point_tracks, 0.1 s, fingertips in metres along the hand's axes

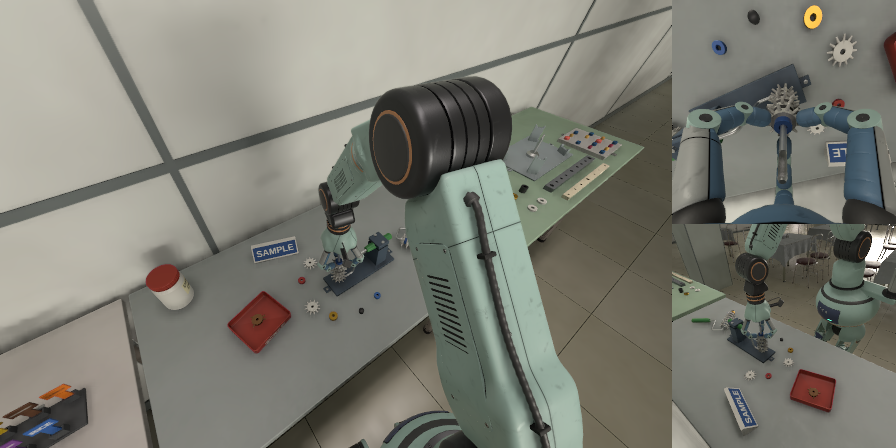R 8 110 786, 1 69 72, -95 -21 21, 31, tips 0 -24 133, 20 12 132, -20 12 132. Base. Camera 755, 0 -69 -73
0: (337.7, 233.7, 0.699)
1: (346.2, 263.5, 0.780)
2: (329.2, 259.2, 0.791)
3 thumb: (0.000, -0.024, 0.133)
4 index: (0.020, 0.012, 0.132)
5 middle: (-0.020, 0.012, 0.132)
base: (0.000, 0.000, 0.000)

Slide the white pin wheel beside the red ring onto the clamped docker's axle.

0: (337.7, 233.2, 0.698)
1: (346.4, 263.1, 0.779)
2: (329.1, 258.7, 0.790)
4 index: (0.021, 0.012, 0.132)
5 middle: (-0.021, 0.013, 0.132)
